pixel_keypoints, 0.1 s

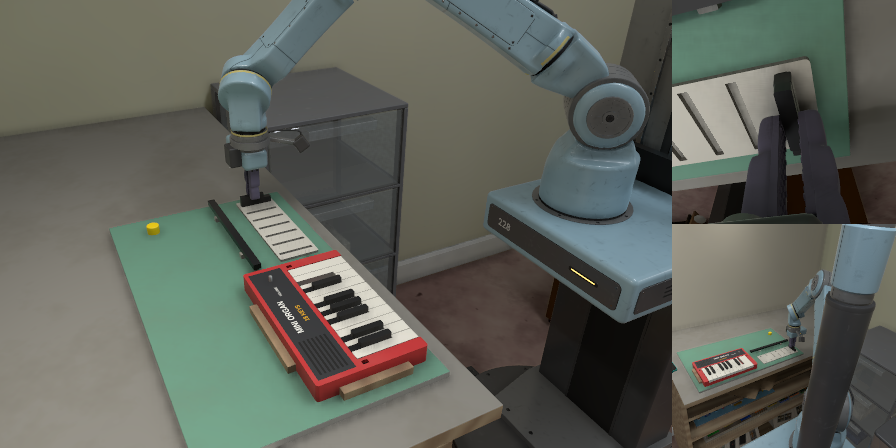R -150 -60 1061, -1 87 49, -46 -44 77, 8. Base. Camera 514, 0 -87 -49

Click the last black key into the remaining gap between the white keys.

R413354499419450501416444496 B500500500
